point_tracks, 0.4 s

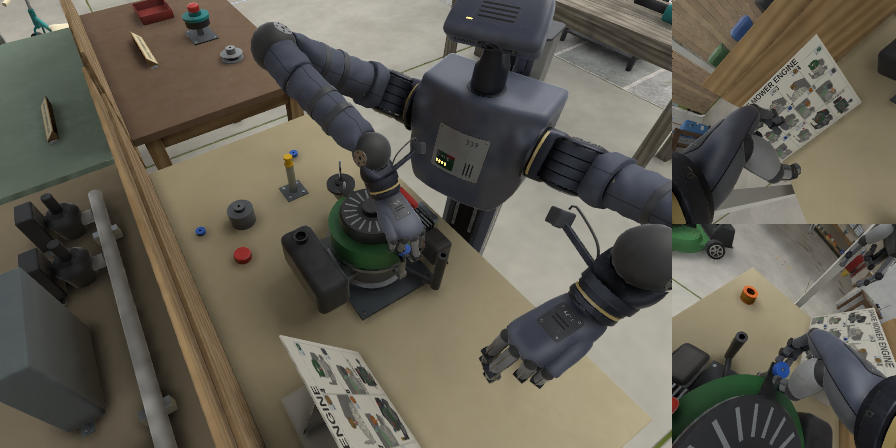R 144 50 843, 5 64 76, 53 63 -57, 19, tips 15 30 124, 24 63 125, 6 65 125, -10 43 56, -22 42 51. L 251 188 568, 4 65 76, 91 -34 24, 58, tips 15 -10 125, 24 -83 126, 6 -83 125, -10 -40 66, -22 -39 60. Base. Camera 1639, -4 -65 -76
0: (408.6, 208.5, 0.752)
1: (397.8, 240.8, 0.854)
2: (409.3, 253.1, 0.832)
3: (0.015, 0.030, 0.124)
4: (0.024, 0.063, 0.125)
5: (0.006, 0.065, 0.125)
6: (-0.010, 0.043, 0.056)
7: (-0.022, 0.042, 0.051)
10: (542.1, 316.0, 0.477)
11: (533.9, 344.4, 0.578)
12: (490.0, 367.8, 0.559)
13: (0.015, -0.010, 0.125)
14: (0.024, -0.083, 0.126)
15: (0.006, -0.083, 0.125)
16: (-0.010, -0.040, 0.066)
17: (-0.022, -0.039, 0.060)
base: (0.000, 0.000, 0.000)

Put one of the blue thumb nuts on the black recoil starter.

0: (409.2, 209.5, 0.753)
1: (403.0, 243.2, 0.852)
2: (404.2, 252.3, 0.837)
3: (0.019, 0.045, 0.120)
4: (0.023, 0.056, 0.123)
5: (0.005, 0.058, 0.122)
6: (-0.011, 0.043, 0.056)
7: (-0.021, 0.042, 0.051)
10: (542.1, 316.7, 0.477)
11: (533.9, 344.9, 0.578)
12: (490.0, 368.3, 0.559)
15: (0.006, -0.084, 0.125)
